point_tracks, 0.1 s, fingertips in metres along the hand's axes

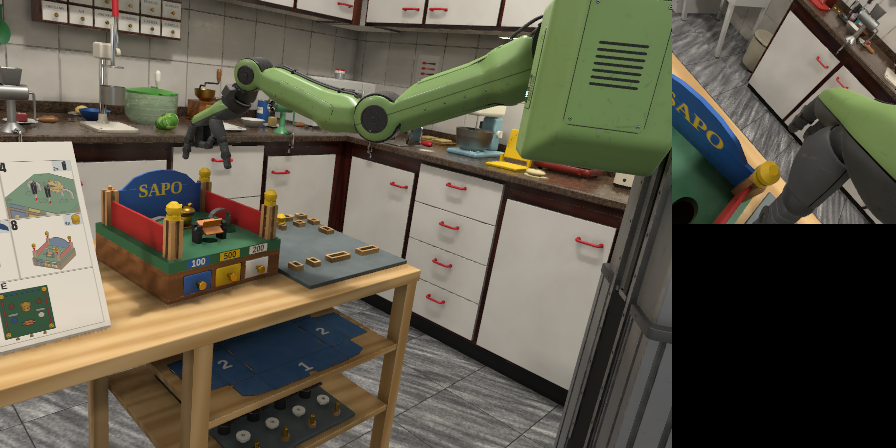R -290 -146 1179, -11 95 28, -89 -22 40, 71, tips 15 -12 123, 16 106 123, 6 43 75, -10 40 66. Base. Camera 1225, 12 -95 -28
0: (207.8, 103.3, 1.146)
1: (221.6, 161.5, 1.161)
2: (189.4, 154.4, 1.198)
3 thumb: (0.015, -0.012, 0.123)
4 index: (0.016, 0.106, 0.123)
5 middle: (0.006, 0.043, 0.075)
6 ring: (-0.010, 0.040, 0.066)
base: (0.000, 0.000, 0.000)

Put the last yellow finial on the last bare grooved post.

0: (208.9, 102.9, 1.148)
1: (220.3, 160.5, 1.165)
2: (192.7, 154.4, 1.198)
3 thumb: (0.015, 0.001, 0.125)
4 index: (0.015, 0.092, 0.125)
base: (0.000, 0.000, -0.001)
